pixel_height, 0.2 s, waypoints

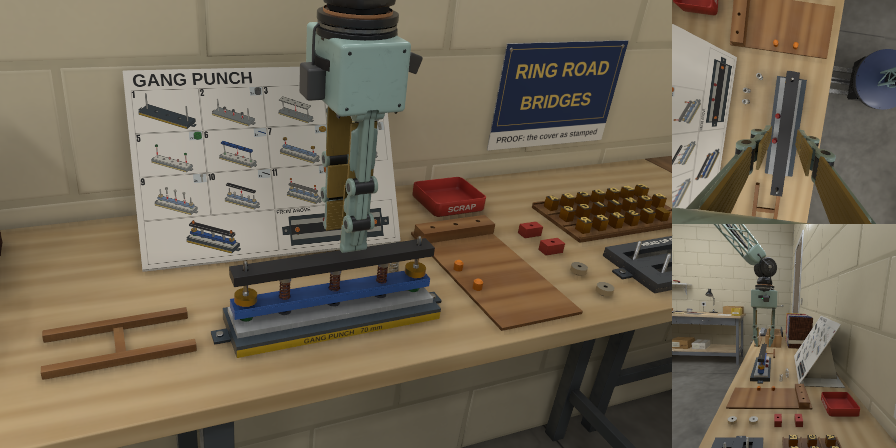R 35 383 712, 1 100 0, 35 0 -94, 48. Camera 533, 3 48 88, 100 -6 0

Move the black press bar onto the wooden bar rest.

R336230138500500502500
